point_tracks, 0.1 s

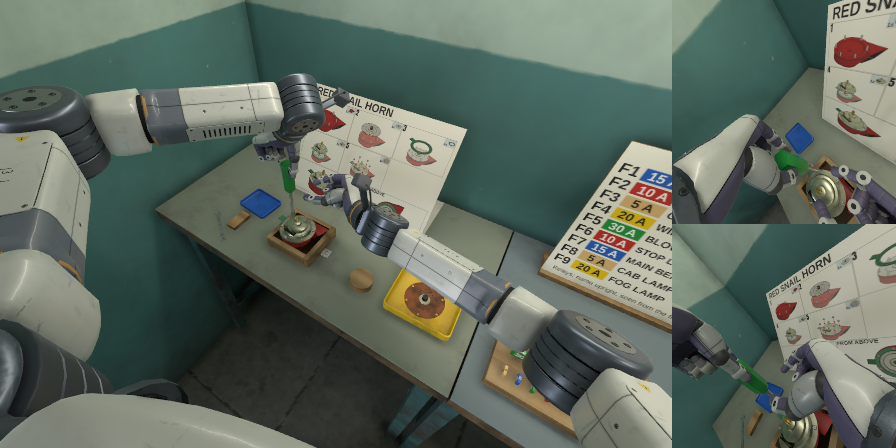R -50 -78 718, -89 -5 46, 37 -69 62, 23, tips 15 21 124, 16 73 126, 7 44 74, -10 40 66, -22 39 59. L -111 -125 704, 0 67 74, 63 58 -52, 14, tips 15 -24 124, 16 -60 126, 7 -45 62, -10 -42 56, -22 -42 51. Base. Head 24 48. Camera 646, 0 -67 -74
0: (361.7, 188.9, 0.663)
1: (309.0, 194.7, 0.705)
2: (316.7, 183.0, 0.732)
3: (0.015, 0.021, 0.124)
4: (0.016, 0.073, 0.126)
5: (0.007, 0.044, 0.074)
6: (-0.010, 0.040, 0.066)
7: (-0.022, 0.039, 0.059)
10: (277.9, 117.6, 0.614)
11: (289.3, 170.7, 0.695)
12: (281.0, 163.3, 0.713)
13: (0.015, -0.024, 0.124)
14: (0.016, -0.060, 0.126)
15: (0.007, -0.045, 0.062)
16: (-0.010, -0.042, 0.056)
17: (-0.022, -0.042, 0.051)
base: (0.000, 0.000, 0.000)
head: (0.420, 0.838)

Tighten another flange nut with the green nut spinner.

7: (-0.021, 0.039, 0.059)
10: (278.0, 117.2, 0.616)
11: (287.1, 168.9, 0.699)
12: (283.2, 164.1, 0.711)
13: (0.016, -0.042, 0.120)
14: (0.019, -0.042, 0.119)
16: (-0.010, -0.043, 0.056)
17: (-0.021, -0.042, 0.051)
head: (0.418, 0.837)
